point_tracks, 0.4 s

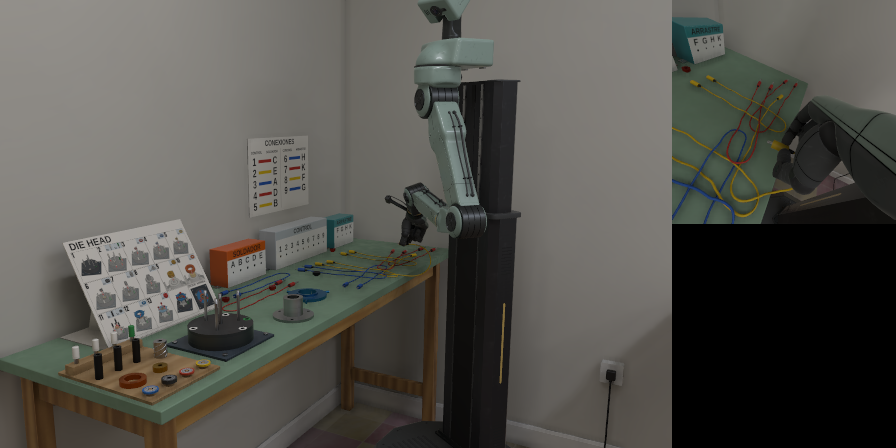R 259 83 2287, -26 92 31, 48 -15 86, 0, tips 22 41 128, 25 67 130, 8 54 76, -14 52 67. Base. Camera 586, 0 -98 -18
0: (413.7, 215.7, 2.250)
1: (403.0, 245.6, 2.278)
2: (405.1, 244.6, 2.296)
3: (0.022, 0.041, 0.128)
4: (0.025, 0.067, 0.130)
5: (0.008, 0.054, 0.076)
6: (-0.014, 0.052, 0.067)
base: (0.000, 0.000, 0.000)

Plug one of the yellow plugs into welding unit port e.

0: (413.8, 215.7, 2.250)
1: (403.0, 245.6, 2.278)
2: (405.1, 244.6, 2.296)
3: (0.023, 0.049, 0.124)
4: (0.026, 0.059, 0.126)
5: (0.008, 0.053, 0.077)
base: (-0.008, 0.000, 0.043)
